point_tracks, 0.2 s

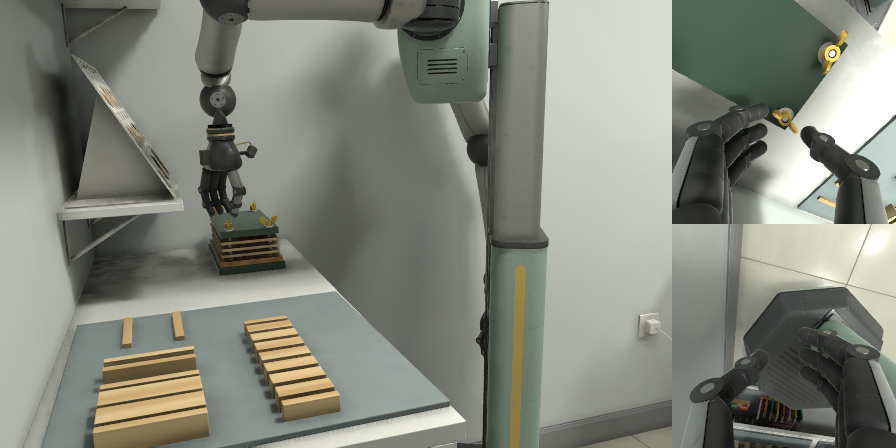R 443 379 1648, 2 98 21, 56 16 -81, 31, tips 0 -25 145, 23 23 146, 0 24 147, -23 23 146. L -241 -35 1299, 4 98 21, 71 12 -69, 34, tips 0 27 145, 23 -25 147, 0 -25 146, -23 -25 147. Base. Camera 1236, -3 -98 -21
0: (495.3, 318.0, 1.622)
1: (486.5, 355.4, 1.668)
2: (500.9, 361.8, 1.627)
3: (0.000, -0.025, 0.145)
4: (0.023, 0.023, 0.146)
5: (0.000, 0.024, 0.147)
6: (-0.023, 0.023, 0.146)
10: (221.2, 152.3, 1.274)
11: (232.9, 208.2, 1.280)
12: (218.5, 205.7, 1.317)
13: (0.000, 0.027, 0.145)
14: (0.023, -0.025, 0.147)
15: (0.000, -0.025, 0.146)
16: (-0.023, -0.025, 0.147)
base: (0.000, 0.000, 0.000)

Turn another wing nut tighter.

0: (495.2, 318.0, 1.623)
1: (486.6, 355.4, 1.668)
2: (500.7, 361.7, 1.628)
3: (0.000, -0.026, 0.145)
4: (0.023, 0.023, 0.147)
5: (0.000, 0.023, 0.146)
6: (-0.023, 0.024, 0.146)
10: (214.6, 153.5, 1.284)
11: (226.2, 208.8, 1.290)
12: (212.1, 206.4, 1.328)
15: (0.000, -0.026, 0.147)
